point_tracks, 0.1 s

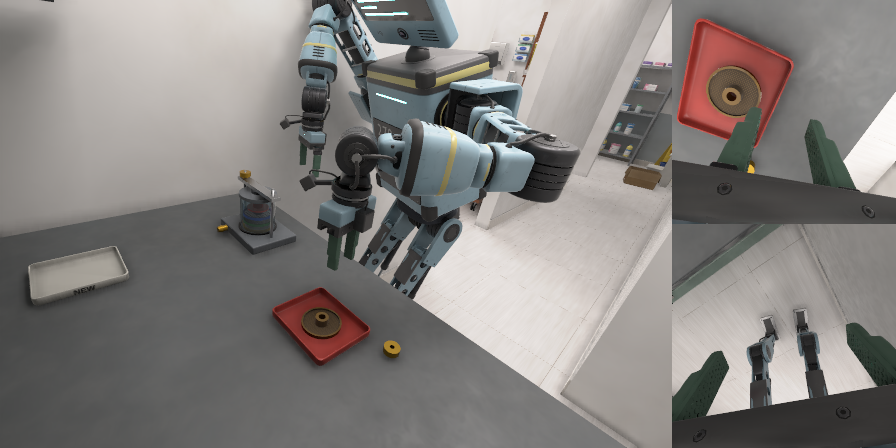R -88 -185 1082, -12 88 46, -40 -46 79, 110. L 11 64 638, -11 88 46, 61 -30 73, 42. Base. Camera 461, 12 -88 -46
0: (311.0, 128.8, 1.027)
1: (315.0, 173.0, 1.031)
2: (301.5, 159.9, 1.134)
10: (348.9, 199.2, 0.583)
11: (349.8, 250.6, 0.661)
12: (330.4, 262.8, 0.615)
base: (0.000, 0.000, 0.000)

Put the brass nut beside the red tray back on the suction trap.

0: (311.0, 128.8, 1.027)
1: (315.0, 173.0, 1.031)
2: (301.4, 159.9, 1.134)
10: (367.5, 219.6, 0.558)
11: (363.0, 269.2, 0.639)
12: (350.5, 286.3, 0.587)
